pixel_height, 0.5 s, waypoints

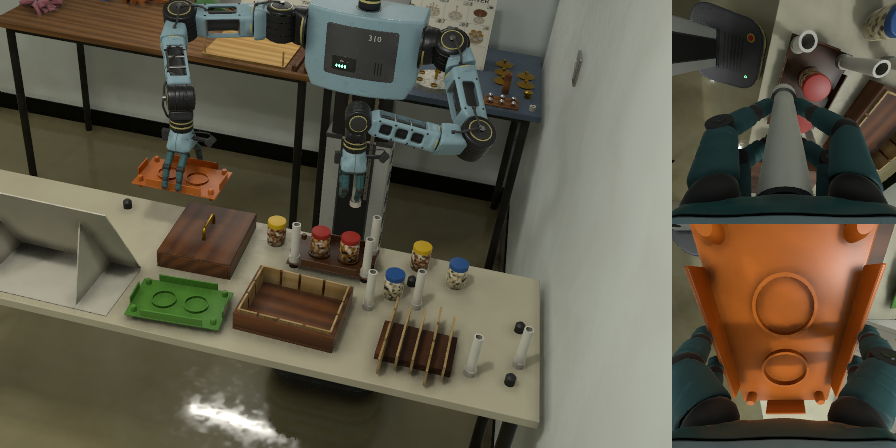R -313 1063 1738, 0 100 1, -22 1 -98, 112, tips 19 -77 124, 19 79 123, -19 79 123, -19 -77 124. L 130 1058 1692, 0 100 0, 7 0 -100, 16, tips 19 16 130, 19 -16 130, -19 -6 127, -19 6 127. Base. Camera 1247, 5 56 82, 100 -9 0

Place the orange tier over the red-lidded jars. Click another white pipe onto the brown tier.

R201171198500500500500t500524508i500463511m500457511r500536510 L327195170500500500485t500489496i500518492m500507497r500493497 B500500500
